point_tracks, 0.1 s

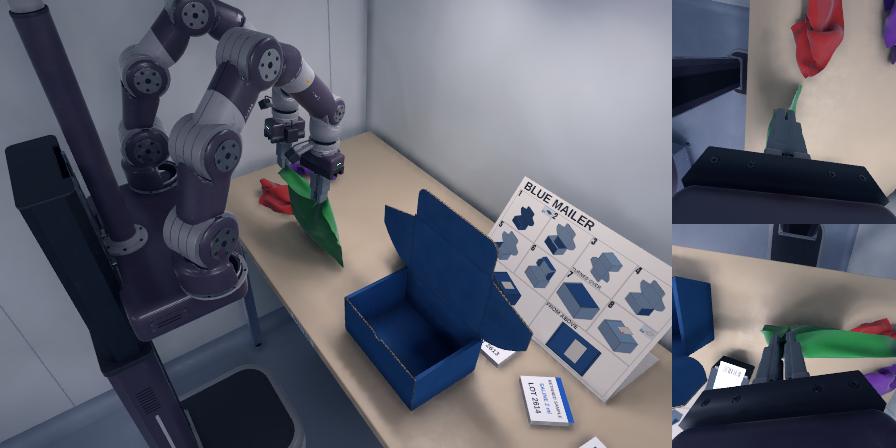R -41 -70 1181, -10 80 59, -77 -44 47, 10. L -142 -168 1310, -10 80 59, 84 -25 48, 2. Base. Camera 951, -3 -75 -66
0: (322.1, 150.2, 1.110)
1: (322.7, 196.8, 1.174)
2: (313.5, 191.8, 1.188)
10: (284.1, 119.2, 1.239)
11: (285.9, 159.7, 1.315)
12: (278.7, 161.3, 1.305)
base: (0.000, 0.000, 0.000)

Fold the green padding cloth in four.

0: (314.6, 149.1, 1.096)
1: (313.4, 196.6, 1.158)
2: (305.6, 191.6, 1.171)
10: (276.7, 117.6, 1.225)
11: (277.9, 159.1, 1.299)
12: (270.0, 160.4, 1.287)
